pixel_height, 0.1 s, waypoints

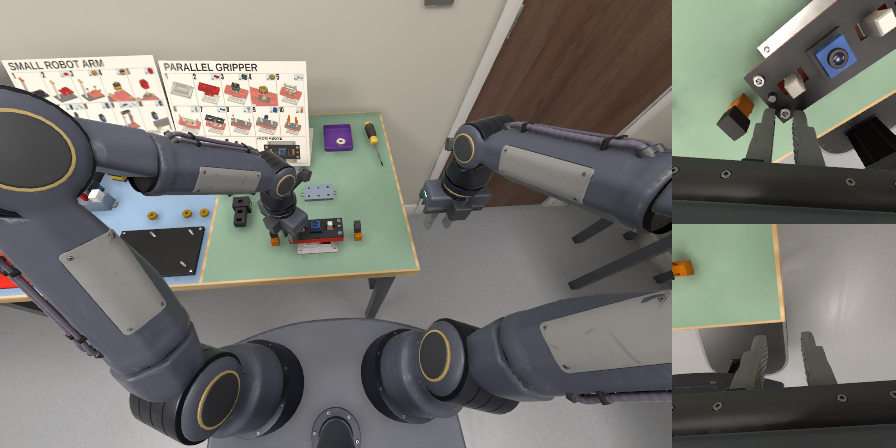R 221 498 313, 0 100 0, 100 0 7, 32. L -116 592 335, 0 100 0, 79 0 -62, 16. Base. Head -4 58. Camera 670, 0 85 53, 100 0 0

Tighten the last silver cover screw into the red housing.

R437222172499500500500 L291234078500392500500 B500500500 E498498
